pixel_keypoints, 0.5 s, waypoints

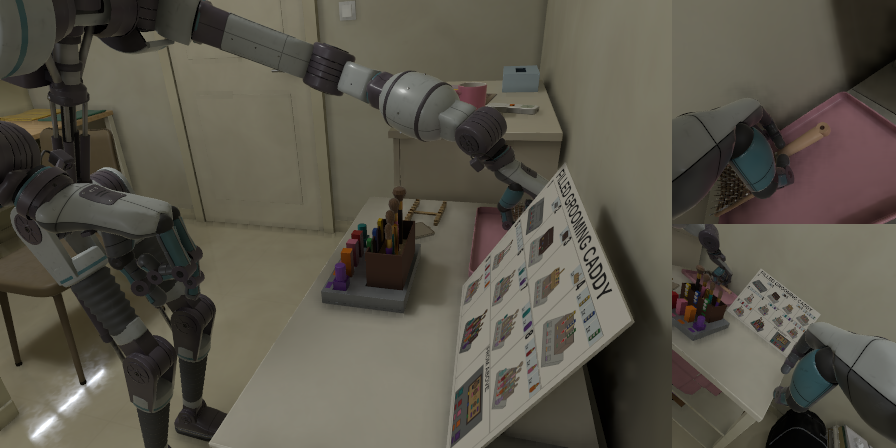R -208 84 585, 29 87 40, 95 -22 -22, 13, tips 21 34 153, 23 82 155, 9 55 93. L 426 21 1017, 7 89 45, -94 -8 32, 3, tips 25 -41 133, 27 -72 135, 9 -56 78. Base. Camera 528, -7 -90 -44

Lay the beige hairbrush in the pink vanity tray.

R293473500324600501349592499t500500500i499499500m500499500 L696439500686514500694514502t501490495i502511494m500501501 B500500500
